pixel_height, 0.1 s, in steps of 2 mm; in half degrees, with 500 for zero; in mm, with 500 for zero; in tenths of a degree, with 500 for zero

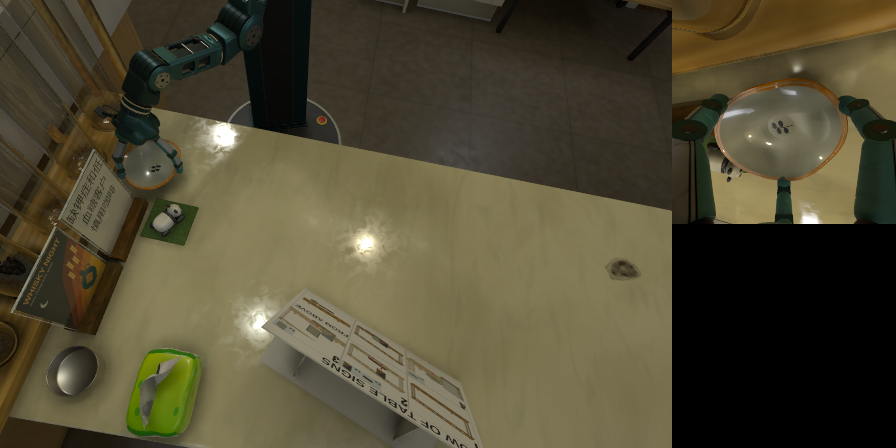R -381 870 539, -1 99 -15, 76 11 65, 135, tips 0 -78 154, 65 37 153, -65 37 153. Base. Camera 1673, 10 91 40, 99 -10 0

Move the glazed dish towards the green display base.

R150159399500500500485t500512502i481489503m519488503 B500500500
